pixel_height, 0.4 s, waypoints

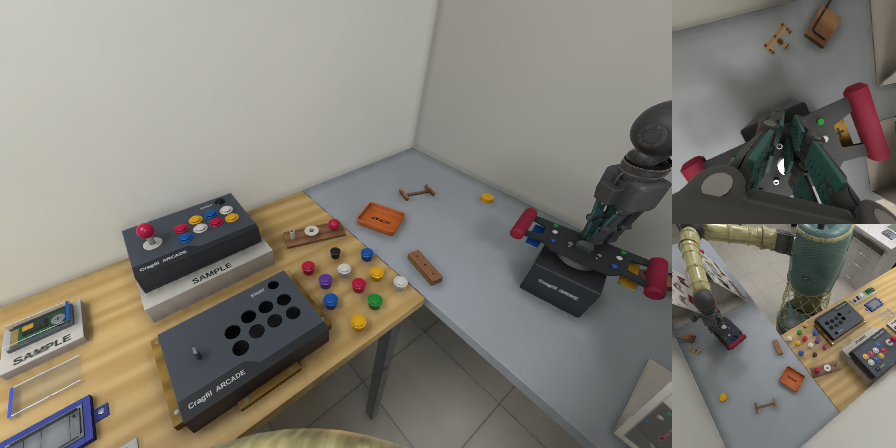R 559 422 465, 12 99 2, 11 1 -99, 12. Base. Camera 575, 0 65 76, 100 0 0

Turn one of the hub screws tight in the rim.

R593228152500412500499 B500500500
